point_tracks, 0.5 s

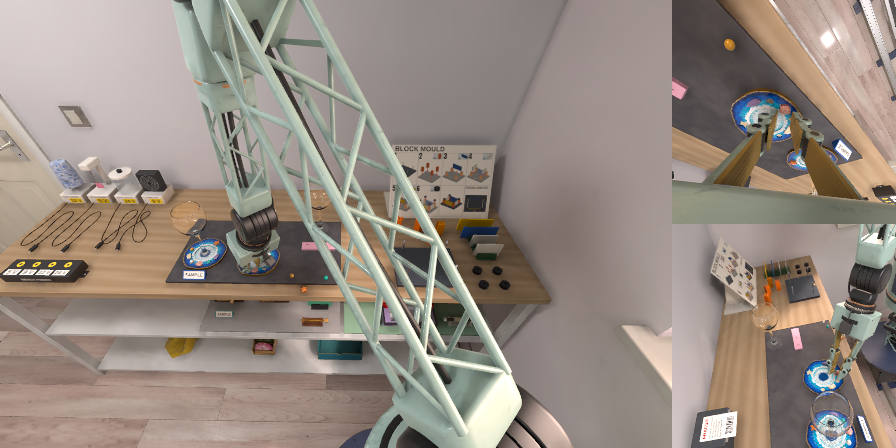R -285 135 945, -28 43 86, -78 42 -46, 27. Base. Camera 784, 0 -74 -67
0: (251.8, 250.6, 0.842)
1: (257.4, 259.6, 0.956)
2: (244.6, 266.3, 0.934)
base: (0.000, 0.000, 0.000)

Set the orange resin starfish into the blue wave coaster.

0: (255.8, 246.0, 0.816)
1: (264.8, 257.8, 0.929)
2: (248.4, 264.5, 0.906)
